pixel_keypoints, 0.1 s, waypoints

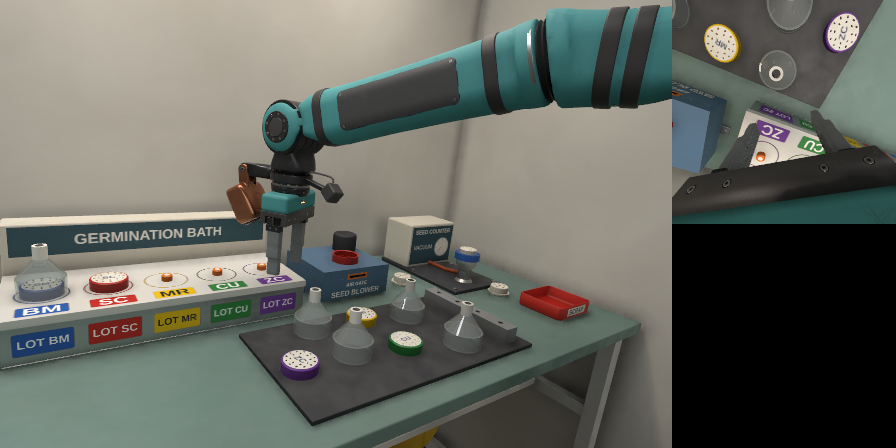R -87 63 734, -10 97 22, -35 17 -92, 72. Base. Camera 354, 9 -97 -22

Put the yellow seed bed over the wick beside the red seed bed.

R511458530514547527495567533 B500500500
